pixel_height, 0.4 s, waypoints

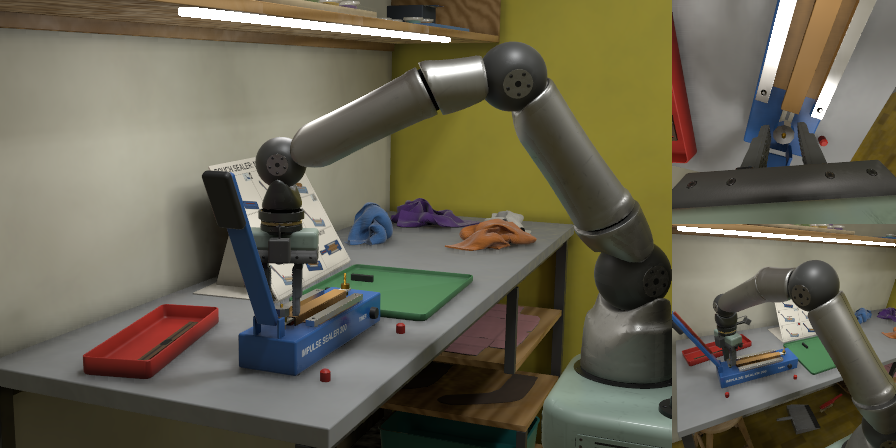R -82 359 1359, 0 100 0, 100 0 -3, 33. Camera 452, 0 17 99, 100 -1 0

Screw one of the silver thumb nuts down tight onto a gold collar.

R281305094500403500500
